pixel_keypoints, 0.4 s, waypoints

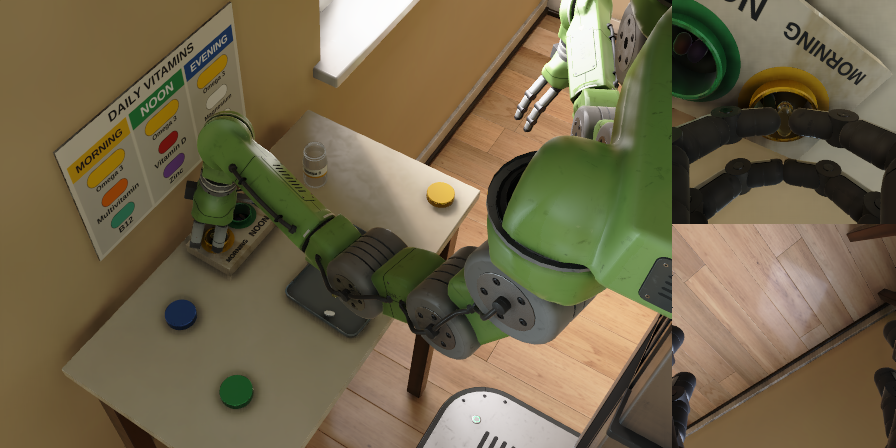R 451 -233 1616, 0 60 80, -93 30 -23, 126, tips 18 -74 147, 18 74 147, -18 74 147, -18 -74 147. L -225 21 1371, -24 58 78, -2 80 -60, 4, tips 18 10 131, 18 -10 131, -18 -6 130, -18 6 130. Base. Camera 1144, 0 -60 -80

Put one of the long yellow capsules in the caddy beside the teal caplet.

R730263500r500500500 L379453498369526497371505500t500501500i500499500m500499500r500501500 B500500500
